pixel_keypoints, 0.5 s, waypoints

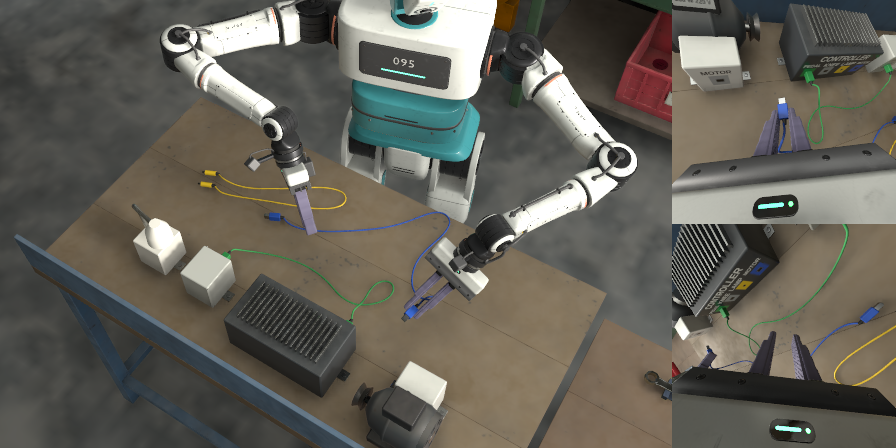R -62 2 1828, 23 84 50, -24 -45 86, 30. L 171 182 1722, -57 63 52, -71 -70 8, 17. Base. Camera 1607, -2 -58 -82

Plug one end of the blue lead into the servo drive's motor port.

R440422519447490533448469528 L630613491603676485611684483
